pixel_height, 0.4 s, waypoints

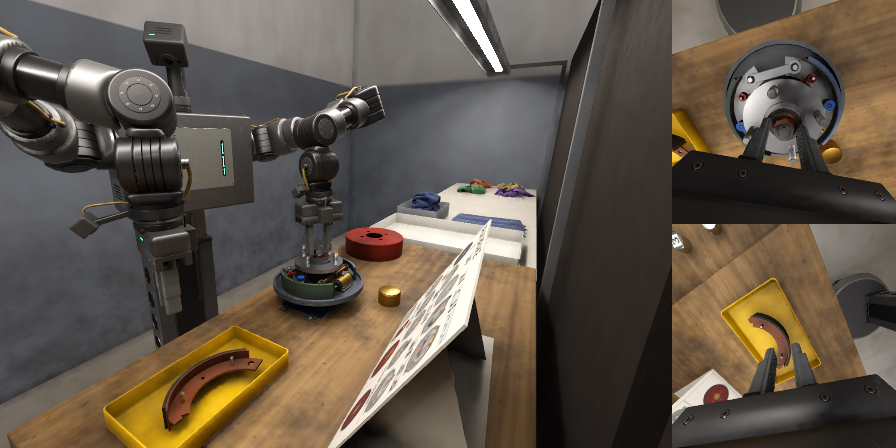R -252 252 438, 0 100 0, -67 0 74, 22. L -39 282 764, 0 100 0, 86 0 51, 36. Base. Camera 425, 0 27 96, 100 -2 0

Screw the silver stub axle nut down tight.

R169300172 L318247143500501500465 B500500500
